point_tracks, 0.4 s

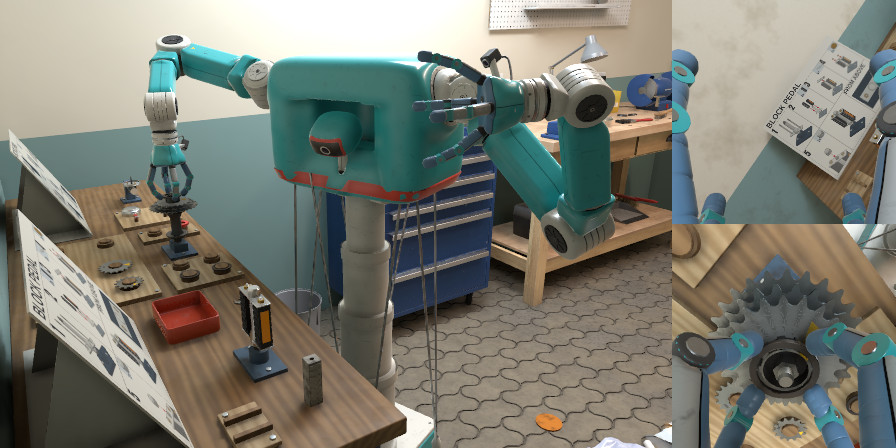R -411 -77 1369, 2 94 34, 51 28 -81, 42, tips 0 -27 123, 28 0 123, 0 28 123, -28 0 123. L 129 -158 762, -100 10 1, -2 -29 96, 126, tips 0 73 123, 73 0 123, 0 -73 123, -73 0 123. Base. Camera 1397, -2 -94 -34
0: (165.0, 144.8, 1.328)
1: (167.5, 189.4, 1.394)
2: (174.1, 195.2, 1.344)
3: (0.000, -0.027, 0.123)
4: (0.028, 0.000, 0.123)
5: (0.000, 0.028, 0.123)
6: (-0.028, 0.000, 0.123)
10: (513.2, 101.4, 0.761)
11: (418.7, 105.3, 0.832)
12: (437.4, 115.5, 0.692)
13: (0.000, 0.073, 0.123)
14: (0.073, 0.000, 0.123)
15: (0.000, -0.073, 0.123)
16: (-0.073, 0.000, 0.123)
base: (0.000, 0.000, 0.000)

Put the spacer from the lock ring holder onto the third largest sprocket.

0: (165.5, 146.2, 1.329)
1: (168.7, 191.4, 1.388)
2: (173.8, 195.8, 1.350)
3: (0.000, -0.023, 0.123)
4: (0.026, 0.000, 0.123)
5: (0.000, 0.024, 0.123)
6: (-0.025, 0.000, 0.122)
10: (513.2, 101.4, 0.761)
11: (418.7, 105.3, 0.832)
12: (437.4, 115.4, 0.692)
